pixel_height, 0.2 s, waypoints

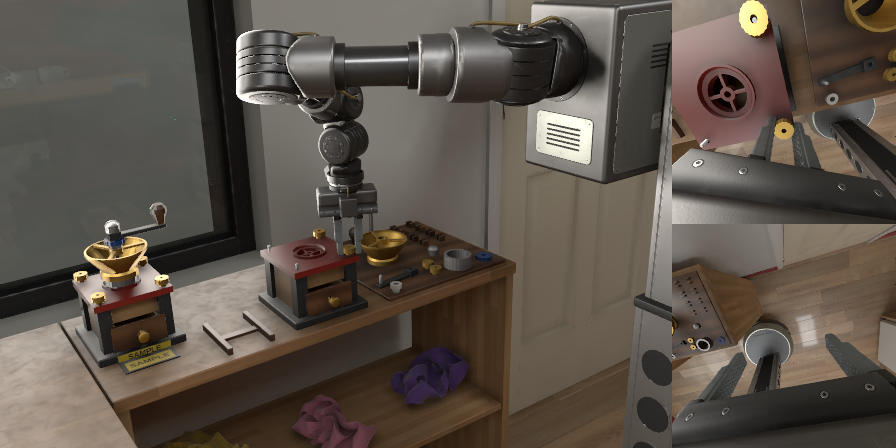R 531 306 1769, 0 100 0, 85 0 52, 110. L -2 546 1349, 0 100 0, 100 0 9, 24. Base. Camera 674, -2 35 94, 100 5 0

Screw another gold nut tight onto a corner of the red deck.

R568073368 L348246128501557500477 B500500500
